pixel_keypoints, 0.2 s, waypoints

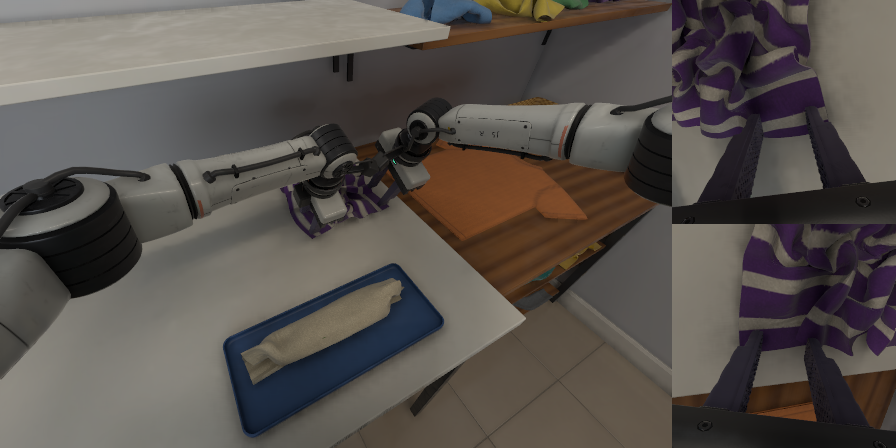R 107 -79 716, -21 37 91, -43 -87 25, 43. L -59 -12 649, -20 36 91, 42 87 -25, 44. Base. Head -10 45. Camera 1266, 0 -71 -71

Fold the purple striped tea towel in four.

R561417493549474493535438495 L477462495475518493463478496 B500500500 E500500
